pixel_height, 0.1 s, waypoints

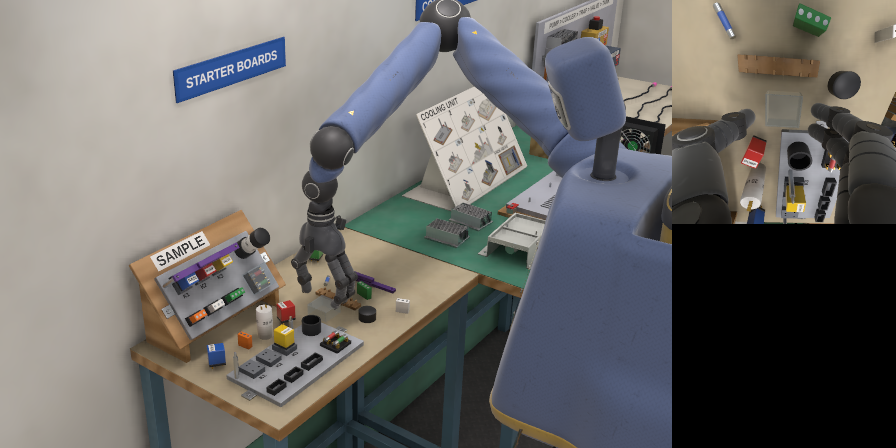R -40 1009 1680, 1 100 -1, 78 -2 -62, 73, tips 0 -50 177, 15 45 178, -15 45 178. Camera 1069, -1 45 89, 100 1 0

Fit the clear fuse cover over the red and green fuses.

R323290060500500500485t500505500i500496500m500497500
